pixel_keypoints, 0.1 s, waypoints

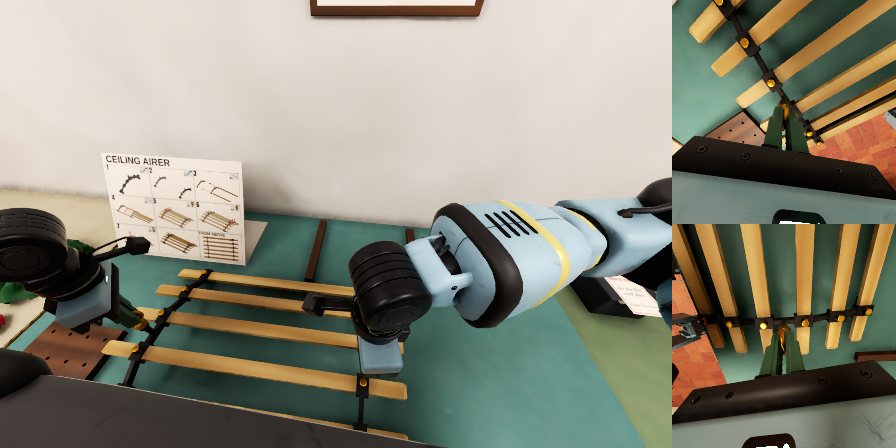R 53 214 381, 0 72 69, -4 -69 72, 7. L -384 175 419, 0 72 69, 58 56 -59, 6. Base. Head 8 44. Camera 562, 0 -72 -69

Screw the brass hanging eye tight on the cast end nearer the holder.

R539640503526692514534679488 L244587500291645503300630499 B499500500 E501499
